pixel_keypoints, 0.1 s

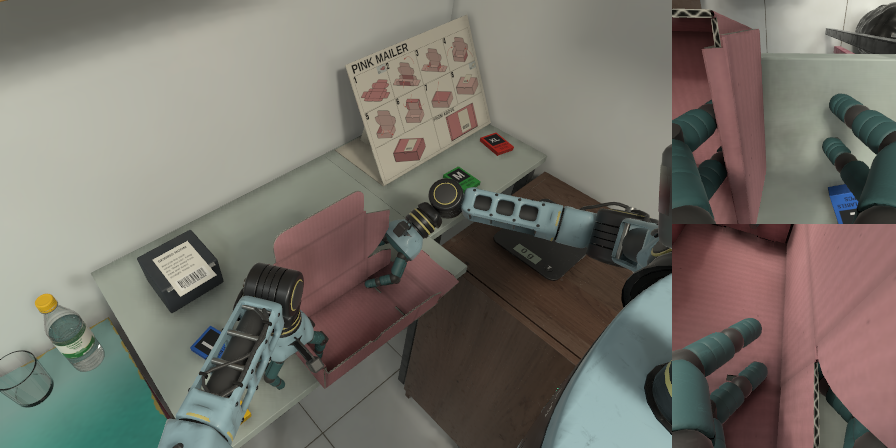R 58 100 948, -73 68 6, -63 -71 31, 30, tips 19 -23 131, 19 23 131, -19 23 131, -19 -21 130. L -75 237 823, 5 66 75, -78 50 -39, 63, tips 19 39 131, 19 -40 131, -19 -39 131, -19 39 131. Base. Camera 1639, -1 -69 -72

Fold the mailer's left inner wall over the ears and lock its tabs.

R571521509534593511520569509t500500500i500498499m500499500r500470503 L450648504442724501473676507t500500500i500501500m500502500r500500500 B500500500
